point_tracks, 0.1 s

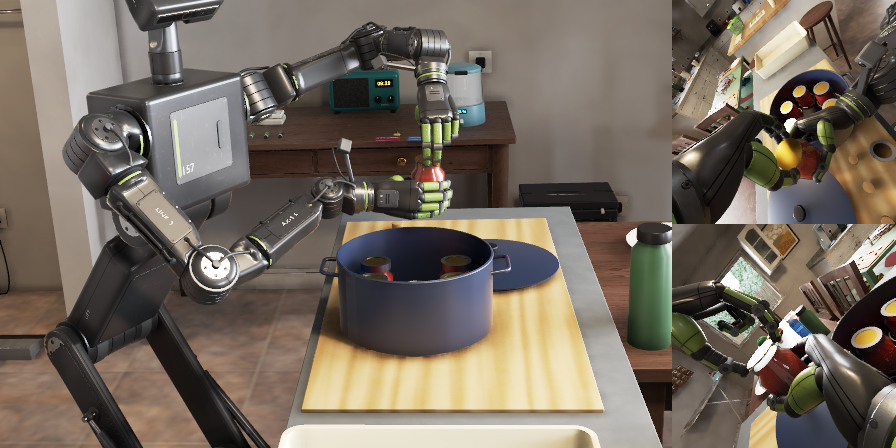R 193 -81 2067, 70 -18 69, 72 19 -67, 52, tips 15 12 124, 20 79 125, 4 79 125, -13 81 121, -28 82 110. L 183 -136 2036, 3 93 36, -7 -35 93, 47, tips 15 -15 125, 24 -78 125, 6 -77 126, -10 -40 64, -21 -39 58. Base. Camera 1634, -5 -94 -33
0: (392.2, 192.3, 1.984)
1: (417.8, 179.5, 2.092)
2: (446.0, 185.5, 2.043)
3: (0.015, 0.012, 0.124)
4: (0.020, 0.079, 0.125)
5: (0.004, 0.079, 0.125)
6: (-0.013, 0.081, 0.121)
7: (-0.028, 0.082, 0.110)
10: (427.9, 94.3, 1.993)
11: (425.2, 149.1, 2.068)
12: (430.5, 159.0, 2.005)
13: (0.015, -0.015, 0.125)
14: (0.024, -0.078, 0.125)
15: (0.006, -0.077, 0.126)
16: (-0.010, -0.040, 0.064)
17: (-0.021, -0.039, 0.058)
base: (0.000, 0.000, 0.000)

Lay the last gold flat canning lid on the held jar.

0: (392.1, 191.6, 1.984)
1: (420.5, 179.6, 2.086)
2: (442.9, 184.3, 2.048)
3: (0.017, 0.048, 0.116)
4: (0.021, 0.060, 0.122)
5: (0.005, 0.069, 0.123)
6: (-0.012, 0.075, 0.120)
7: (-0.027, 0.080, 0.109)
10: (428.1, 95.1, 1.993)
11: (425.2, 149.8, 2.067)
12: (430.2, 159.7, 2.006)
13: (0.015, -0.017, 0.125)
15: (0.006, -0.077, 0.125)
17: (-0.021, -0.039, 0.059)
